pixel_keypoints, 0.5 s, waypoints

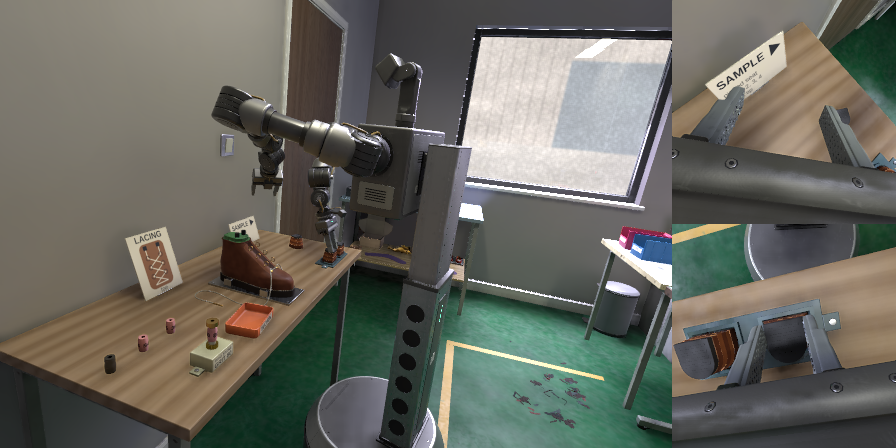R -13 96 1479, 23 96 14, -33 22 -92, 38. L -290 -128 1480, -29 53 80, 94 0 34, 76. Base. Camera 544, 9 -96 -26

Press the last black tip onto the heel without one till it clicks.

R489491500497531496493536504 L432423500439452500416451500 B500500500
